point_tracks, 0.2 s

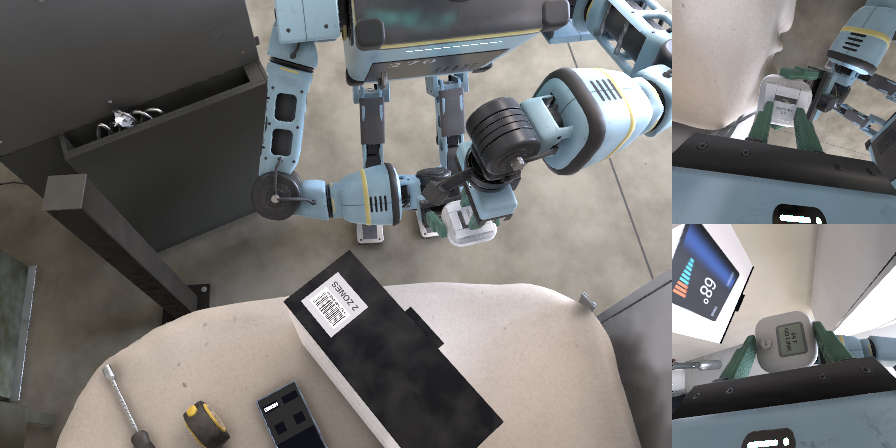R 214 0 888, 10 34 -94, 98 -21 3, 77. L 212 -19 851, 5 42 91, -21 -88 42, 30. Camera 919, -4 -41 -91
0: (445.6, 200.9, 1.001)
1: (437.7, 229.1, 0.887)
2: (495.9, 216.7, 0.890)
10: (486.8, 172.2, 0.742)
11: (466.1, 197.1, 0.861)
12: (476.4, 225.1, 0.840)

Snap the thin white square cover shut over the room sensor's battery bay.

0: (445.6, 200.9, 1.001)
1: (440.8, 228.5, 0.887)
2: (493.1, 217.3, 0.890)
10: (486.2, 173.6, 0.745)
11: (466.1, 199.4, 0.864)
12: (475.4, 225.0, 0.845)
